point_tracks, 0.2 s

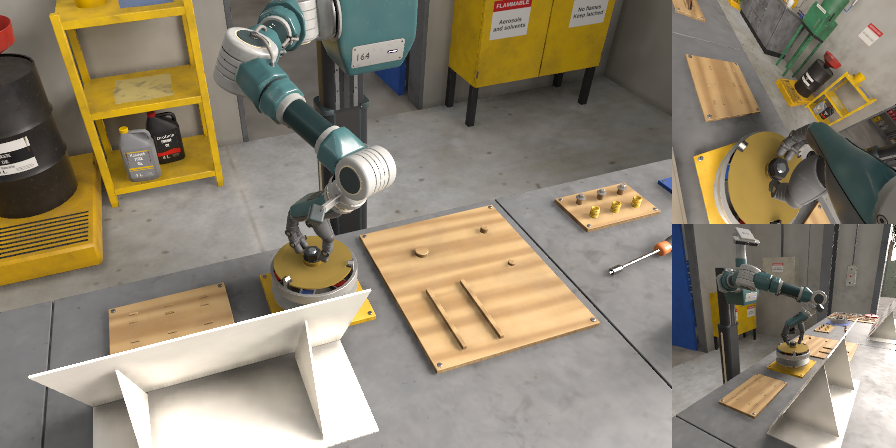R -43 46 1055, 3 79 62, -80 -35 48, 36, tips 15 21 124, 23 72 126, 7 72 126, -10 40 66, -22 39 59. Base. Camera 1670, -3 -79 -62
0: (307.6, 194.0, 0.981)
1: (323.5, 254.5, 1.042)
2: (299.2, 242.9, 1.068)
3: (0.015, 0.021, 0.124)
4: (0.023, 0.072, 0.126)
5: (0.007, 0.072, 0.126)
6: (-0.010, 0.040, 0.066)
7: (-0.022, 0.039, 0.059)
base: (0.000, 0.000, 0.000)

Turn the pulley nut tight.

0: (308.3, 193.9, 0.981)
1: (322.8, 251.7, 1.048)
2: (300.1, 245.2, 1.063)
3: (0.015, 0.025, 0.124)
4: (0.023, 0.065, 0.126)
5: (0.007, 0.066, 0.126)
6: (-0.010, 0.040, 0.065)
7: (-0.021, 0.040, 0.059)
